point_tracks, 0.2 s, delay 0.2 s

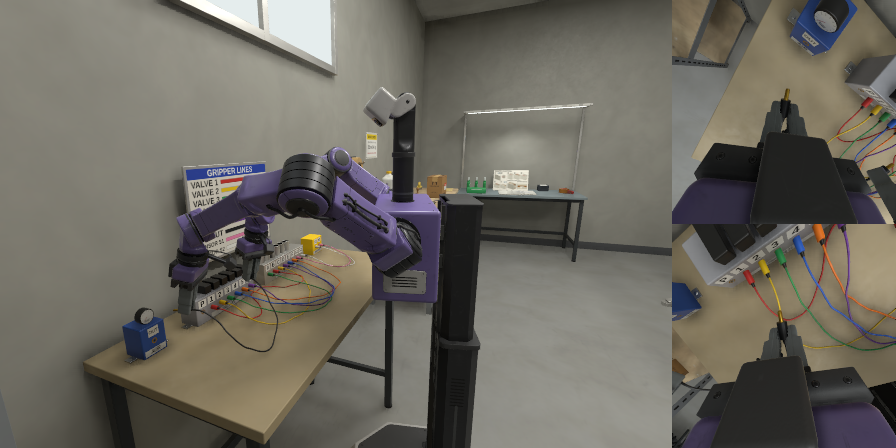R -266 158 1015, -22 92 31, 65 -10 75, 13. L -369 204 816, -23 94 27, 1 -28 96, 12. Base. Camera 521, -2 -98 -22
0: (254.1, 239.0, 0.978)
1: (243.9, 275.7, 1.003)
2: (252.9, 273.4, 1.027)
10: (191.0, 261.8, 0.783)
11: (188.5, 302.4, 0.831)
12: (182.7, 309.1, 0.800)
base: (0.000, 0.000, 0.000)

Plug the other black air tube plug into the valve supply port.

0: (238.9, 265.7, 0.994)
1: (223.1, 302.6, 0.993)
2: (228.0, 301.9, 1.011)
10: (176.8, 290.9, 0.798)
11: (176.1, 329.7, 0.844)
12: (170.1, 334.1, 0.826)
